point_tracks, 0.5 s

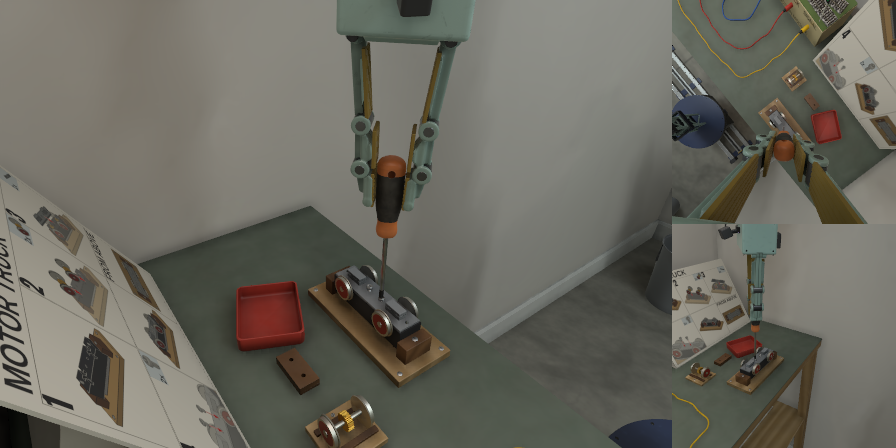R 62 -46 530, -2 85 53, -98 -12 16, 31. Camera 477, 0 -84 -54
0: (398.9, 76.3, 0.466)
1: (412.0, 185.3, 0.526)
2: (367.0, 180.6, 0.534)

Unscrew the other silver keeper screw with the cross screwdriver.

0: (399.0, 81.0, 0.470)
1: (407.6, 188.6, 0.530)
2: (370.6, 185.0, 0.536)
